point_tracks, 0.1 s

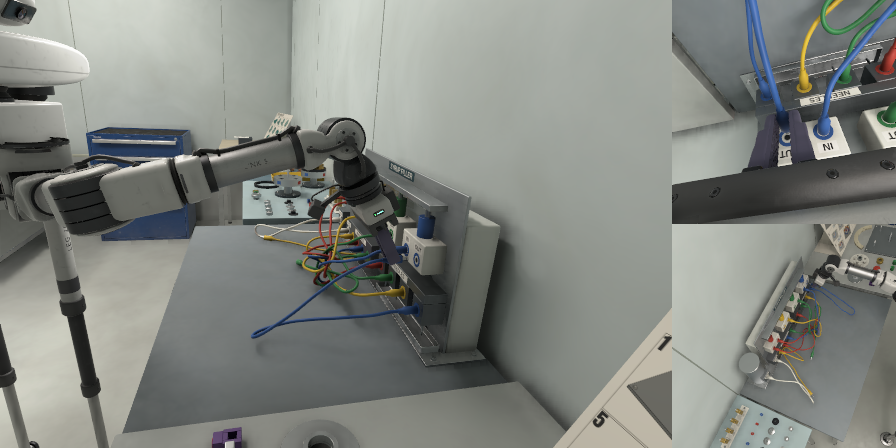R 97 54 682, 41 83 38, -22 -31 92, 13. Base. Camera 1240, 5 -95 -32
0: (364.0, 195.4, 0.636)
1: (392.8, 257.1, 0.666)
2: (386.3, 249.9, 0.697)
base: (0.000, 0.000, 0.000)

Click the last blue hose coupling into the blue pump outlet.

0: (363.9, 195.2, 0.636)
1: (391.4, 255.5, 0.672)
2: (387.4, 251.2, 0.691)
